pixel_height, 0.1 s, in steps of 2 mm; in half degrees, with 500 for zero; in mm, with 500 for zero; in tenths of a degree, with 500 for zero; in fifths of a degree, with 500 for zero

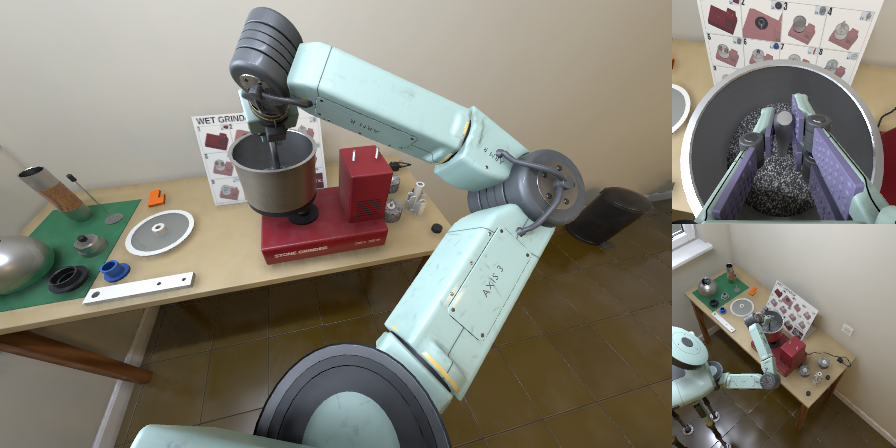R -144 228 482, -27 68 68, 93 0 37, 14. Base. Head 8 47. Camera 1343, 0 73 68, 100 0 0

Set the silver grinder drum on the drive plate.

R286139550500510500487 B500500500 E501500
